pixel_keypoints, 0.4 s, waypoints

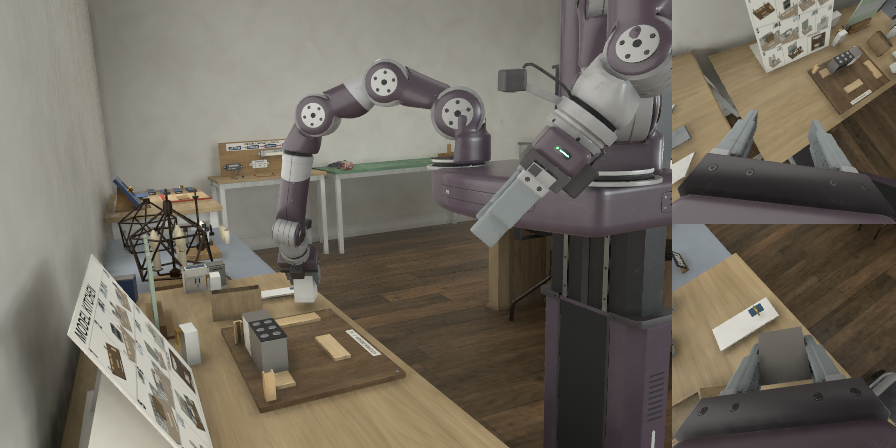R -81 144 1406, 12 56 82, 99 -2 -13, 56. L 175 -1 603, -59 73 35, 32 -19 93, 71. Base. Camera 1276, -5 -98 -19

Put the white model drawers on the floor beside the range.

R464545428480584430500589405 L730374499 B500500500
